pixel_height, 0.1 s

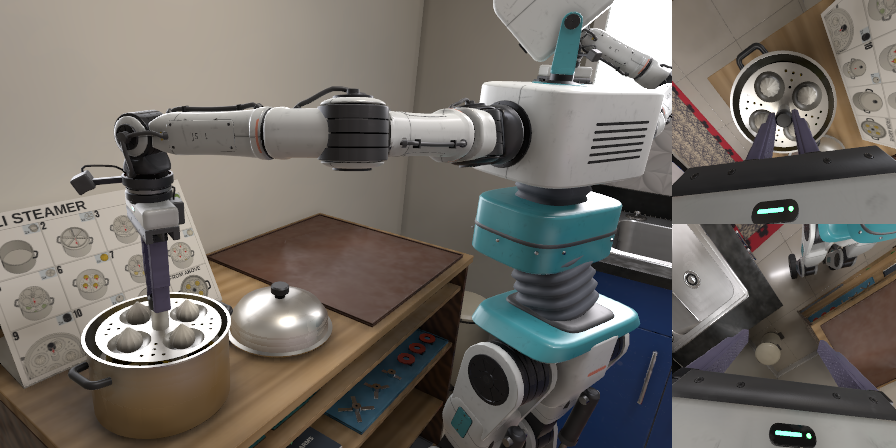R 611 162 1335, 0 100 0, -98 0 -20, 128. L -261 375 673, 0 100 0, -54 0 84, 29. Base. Camera 558, 2 33 94, 100 -5 0

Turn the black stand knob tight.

R552128396 L157298181500502500494 B500500500
